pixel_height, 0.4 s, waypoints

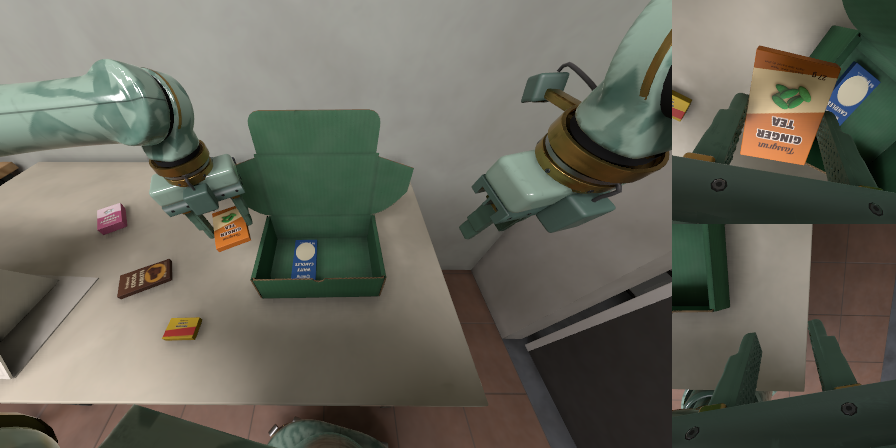R 201 223 199, -1 96 27, 97 -6 23, 40. L -196 305 274, 7 100 6, 91 -9 39, 57. Base. Head 12 48. Camera 465, 0 74 67, 100 0 0

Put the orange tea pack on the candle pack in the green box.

R486224242500500500500 L284230135496533507495
